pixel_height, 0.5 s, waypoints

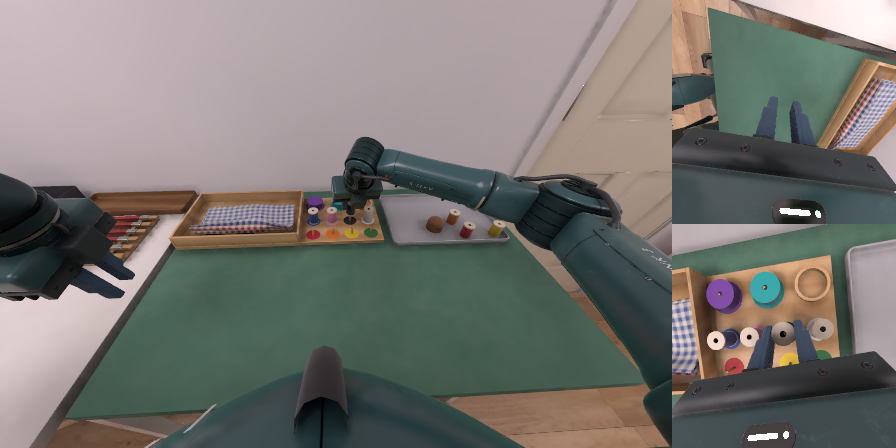R 41 365 491, -6 87 50, 99 -1 14, 27. L -324 284 190, -1 99 15, -4 -15 99, 18. Base. Camera 436, 0 66 75, 100 0 0

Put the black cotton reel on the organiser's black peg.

R350207060500500500497 B500500500
